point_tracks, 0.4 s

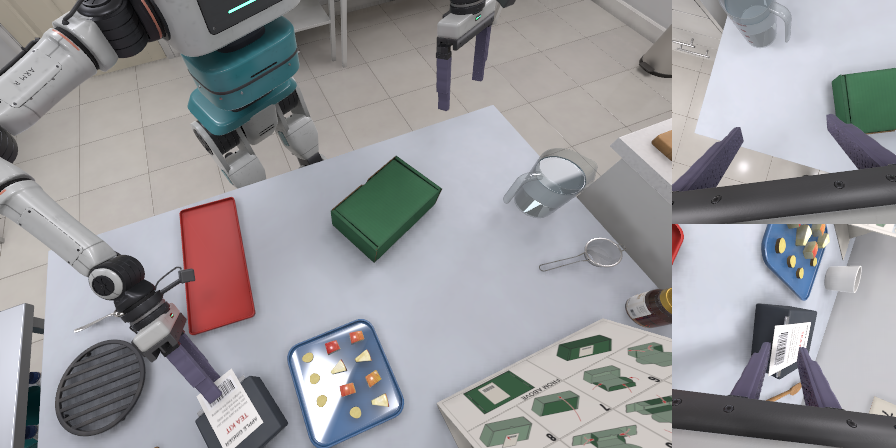R -228 300 581, 54 82 20, 33 1 -94, 40. L 291 -313 730, 23 62 75, -71 64 -31, 124. Base. Camera 1496, -4 -47 -88
0: (169.8, 337.0, 0.557)
1: (212.2, 377.8, 0.609)
2: (211.0, 393.9, 0.553)
10: (464.3, 32.8, 0.640)
11: (441.6, 104.5, 0.708)
12: (478.1, 73.1, 0.752)
base: (0.000, 0.000, 0.000)

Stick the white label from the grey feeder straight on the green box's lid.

0: (169.5, 336.9, 0.557)
1: (211.6, 382.7, 0.590)
2: (211.2, 388.1, 0.571)
10: (464.4, 32.8, 0.640)
11: (447.0, 99.9, 0.714)
12: (473.3, 77.2, 0.745)
